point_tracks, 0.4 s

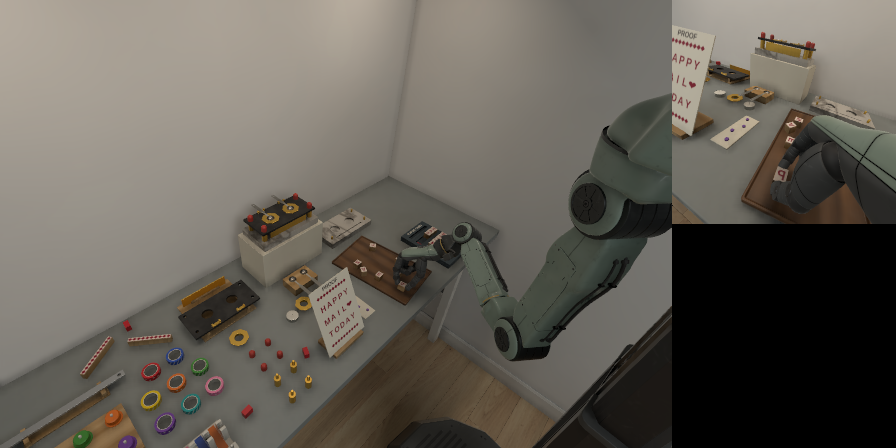R 226 198 1211, -29 91 30, -80 -40 44, 8, tips 19 36 148, 21 74 150, 8 52 85, -13 48 75. Base. Camera 931, 5 -79 -62
0: (414.9, 250.3, 1.175)
1: (405.9, 283.9, 1.205)
2: (398.6, 280.0, 1.217)
3: (0.019, 0.036, 0.148)
4: (0.021, 0.074, 0.150)
5: (0.008, 0.052, 0.085)
6: (-0.013, 0.048, 0.075)
base: (0.000, 0.000, 0.000)

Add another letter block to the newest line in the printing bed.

0: (424.5, 226.1, 1.161)
1: (412.9, 259.7, 1.194)
2: (407.6, 256.9, 1.203)
3: (0.021, 0.049, 0.145)
4: (0.023, 0.063, 0.146)
5: (0.008, 0.052, 0.078)
6: (-0.013, 0.049, 0.070)
